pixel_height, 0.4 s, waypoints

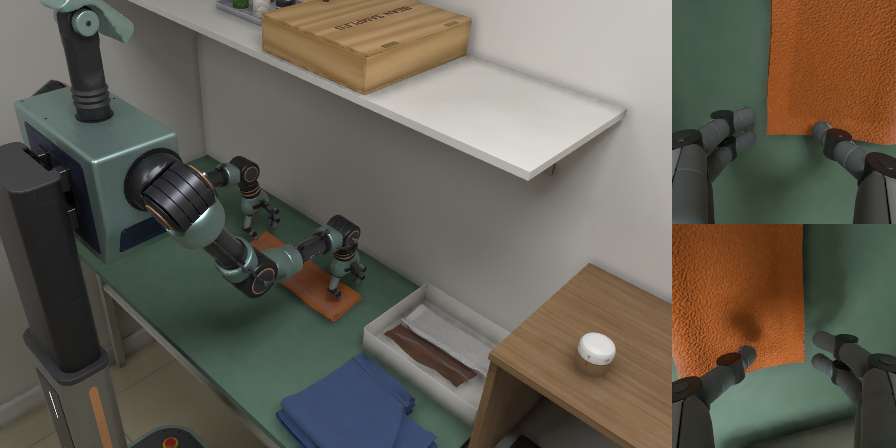R 79 1194 1377, 10 97 22, 69 -23 69, 50, tips 0 -34 145, 12 33 147, -12 33 146. L -178 1195 1641, 22 97 10, -68 23 -69, 51, tips 0 35 146, 12 -33 147, -12 -33 147. Base. Camera 1243, 2 58 81, 100 -4 0

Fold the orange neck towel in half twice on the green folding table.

R351273084501500499499t500500500i500500500m500501500 L267217085502500498501t500501500i500500500m500500500 B500500500
